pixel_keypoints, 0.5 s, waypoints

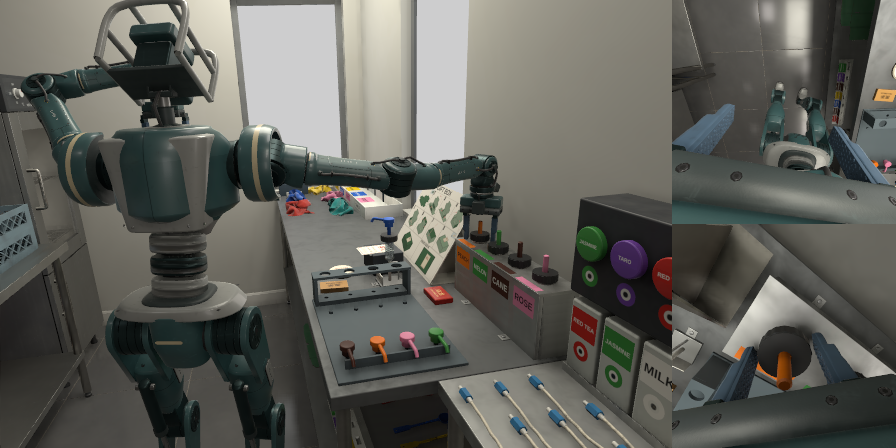R 421 36 1279, 4 96 28, 87 10 -49, 64. L -507 -246 1318, 5 96 28, 100 -2 -9, 110. Base. Camera 595, -5 -96 -28

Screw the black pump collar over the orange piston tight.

R643457500629519475653513526 L326316500 B500500500
